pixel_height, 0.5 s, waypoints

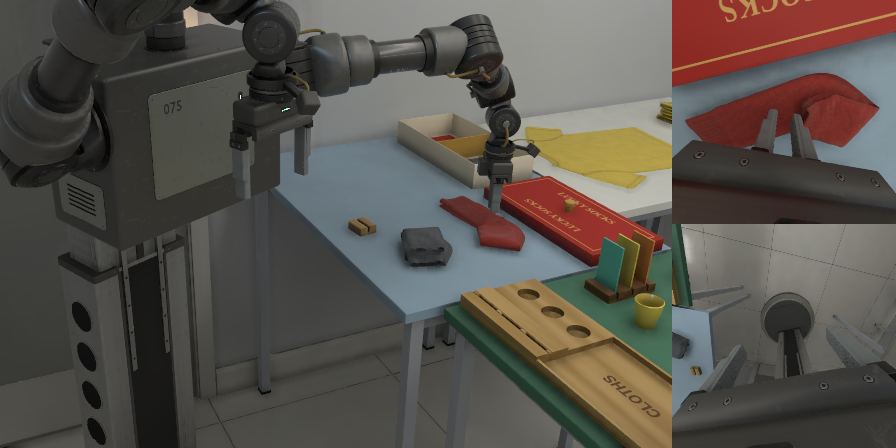R -79 442 1071, 0 100 0, -64 0 -77, 110. L 392 775 1737, 0 100 -7, -1 -7 -100, 20. Base. Camera 822, 1 43 90, 100 -3 0

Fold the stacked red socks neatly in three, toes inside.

R272176380 L493194069500493500500 B500500500
